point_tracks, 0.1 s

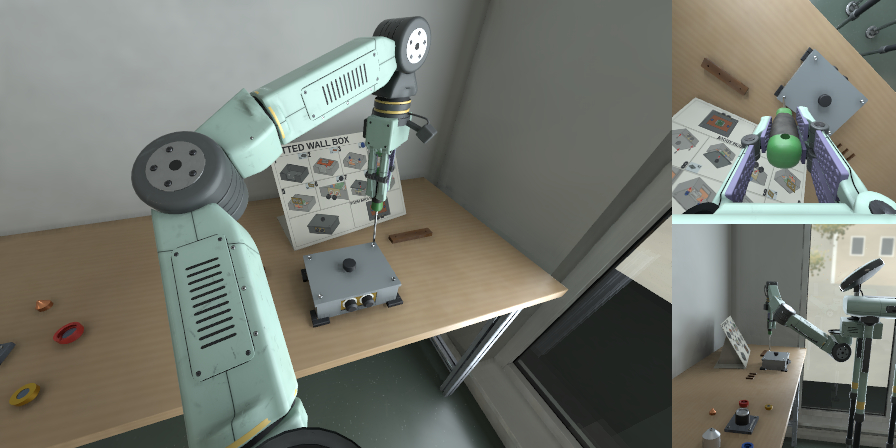R 99 -82 518, 0 80 61, -59 49 -64, 31. Base. Head -16 37. Camera 491, 0 -79 -61
0: (387.7, 128.5, 0.445)
1: (385.4, 181.1, 0.534)
2: (374.5, 190.0, 0.502)
base: (0.000, 0.000, 0.000)
head: (-0.272, 0.652)

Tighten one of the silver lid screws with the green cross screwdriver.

0: (387.8, 128.1, 0.445)
1: (380.1, 182.8, 0.526)
2: (380.5, 187.2, 0.510)
head: (-0.271, 0.652)
